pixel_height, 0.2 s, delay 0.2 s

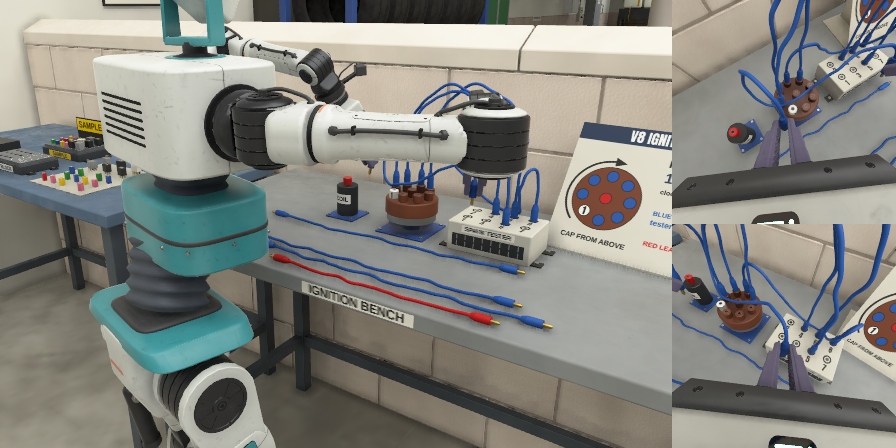R 287 362 1197, 13 74 66, 97 3 -23, 14. L 76 339 1361, 46 84 27, 49 0 -87, 14. Base. Camera 521, 0 34 94, 100 1 0

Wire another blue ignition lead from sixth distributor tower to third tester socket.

R485194135510524495486 L416163176498489490486 B500500500
